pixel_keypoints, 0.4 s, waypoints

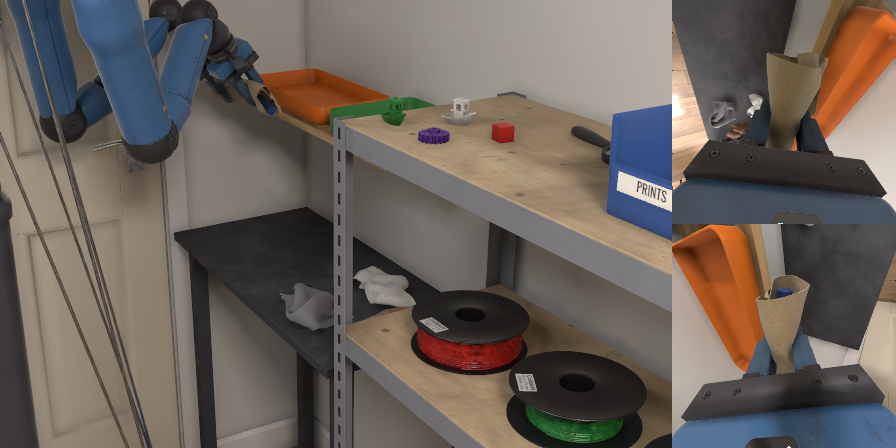R -171 -279 2063, 47 61 64, -66 72 -21, 25. L -229 -301 2157, 61 68 41, 66 -72 21, 36. Base. Camera 899, 0 -93 -36

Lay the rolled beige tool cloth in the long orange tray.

R401208504436262502424280504 L372206502414254502401276503 B500500500
